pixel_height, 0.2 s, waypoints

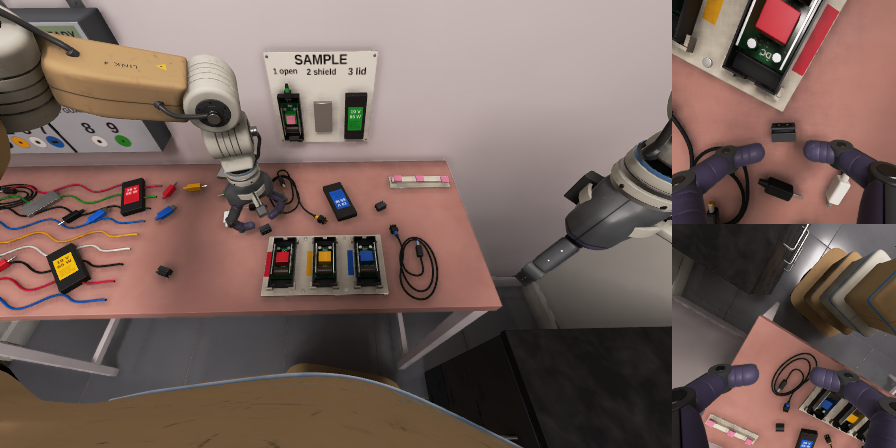R 272 318 162, 0 100 0, -86 0 -51, 42, tips 0 -30 131, 0 29 131. L -169 494 359, 0 100 0, -84 0 -54, 32, tips 0 25 131, 0 -24 130. Base. Head 9 54. Camera 525, 0 81 58, 100 0 0

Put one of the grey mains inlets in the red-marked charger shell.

R541264207t500500500i500500500 L262224023500501500500t500500500i500500500 B500500500
